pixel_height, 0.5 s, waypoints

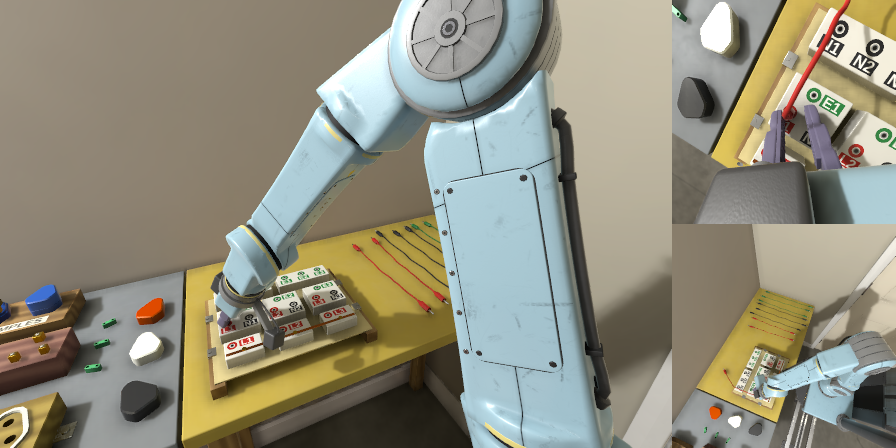R -204 361 421, -50 83 24, 44 0 90, 21. Camera 426, -2 41 91, 100 4 0

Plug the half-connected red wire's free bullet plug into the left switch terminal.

R228315078498492496501
